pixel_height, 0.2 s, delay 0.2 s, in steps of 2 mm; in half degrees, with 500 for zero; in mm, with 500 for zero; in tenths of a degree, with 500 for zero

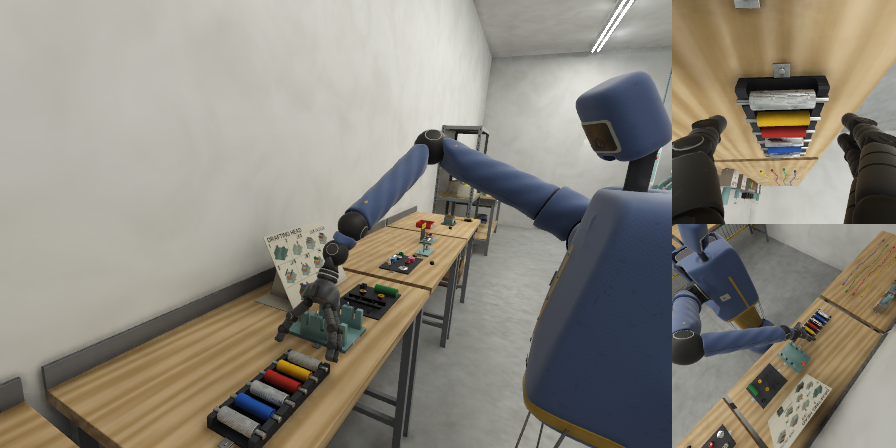R -54 516 829, -26 83 -49, 84 -6 -54, 152, tips 0 -88 177, 15 86 178, -15 87 178. Base. Camera 1455, 1 21 98, 100 -5 0

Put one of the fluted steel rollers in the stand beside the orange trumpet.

R304355451500500500499t500501500i500500500m500500500 B500500500
